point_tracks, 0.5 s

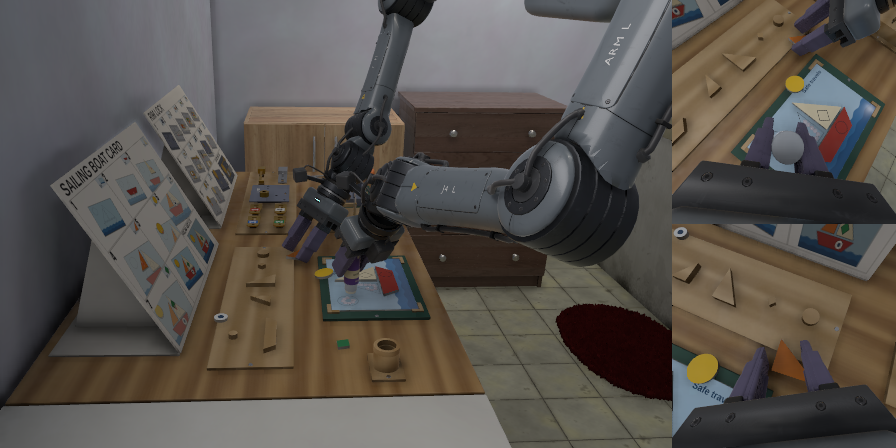R -79 52 1233, -54 84 4, -58 -40 71, 43. L 22 69 1050, -33 57 75, 84 -18 51, 29. Base. Camera 508, 2 -94 -35
0: (327.9, 198.6, 1.228)
1: (304.5, 255.6, 1.210)
2: (287.8, 242.1, 1.255)
10: (374.5, 223.5, 0.960)
11: (359.6, 260.3, 1.062)
12: (336.1, 266.5, 1.037)
base: (0.000, 0.000, 0.000)

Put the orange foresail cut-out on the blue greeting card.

0: (327.9, 198.5, 1.228)
1: (304.1, 255.2, 1.211)
2: (288.3, 242.4, 1.254)
10: (374.5, 223.4, 0.960)
11: (356.5, 261.0, 1.059)
12: (339.3, 265.5, 1.041)
